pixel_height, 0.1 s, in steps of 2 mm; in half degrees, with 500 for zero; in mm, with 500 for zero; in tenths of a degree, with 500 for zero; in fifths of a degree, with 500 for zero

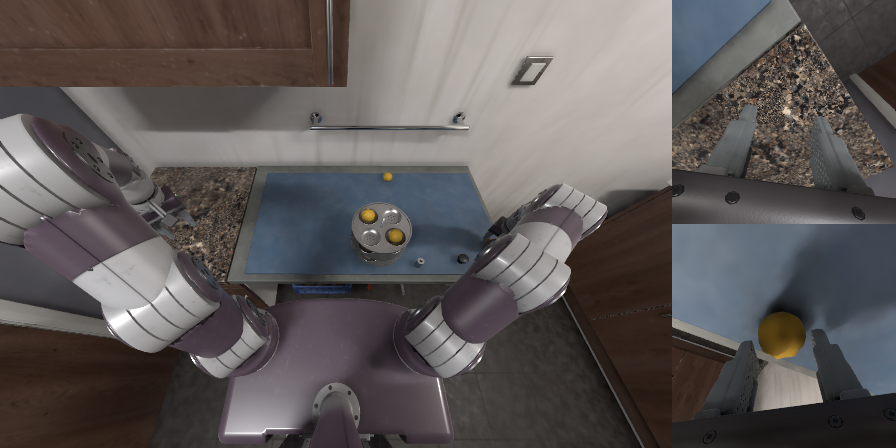R 590 734 394, 19 97 18, -67 0 74, 50. L -426 519 322, -5 100 6, -75 0 -67, 50. Base. Head 0 57. Camera 1653, 0 84 54, 100 0 0

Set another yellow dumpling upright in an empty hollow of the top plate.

R493240455500500499497 L179226567 B500500500 E501500
